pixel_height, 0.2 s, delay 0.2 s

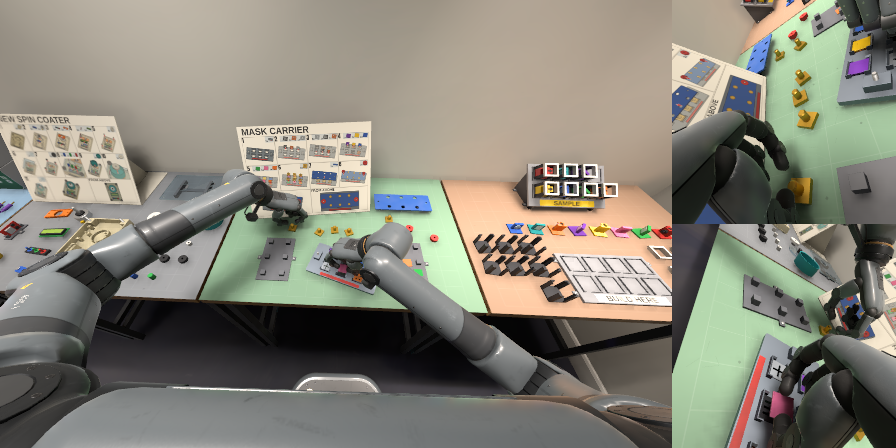R 22 591 307, 0 100 0, -84 0 54, 9, tips 17 28 108, 25 62 109, 6 44 69, -13 41 61. L -149 588 475, -1 100 1, -93 0 -37, 8, tips 17 -29 108, 25 -64 109, 6 -44 75, -13 -40 67. Base. Camera 618, 0 78 62, 100 0 0

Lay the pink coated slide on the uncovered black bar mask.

R341268021500500500496t501503499i500497499m500500501r500500500 L291221030t500499499i500500500m500500500r500500499 B500500500
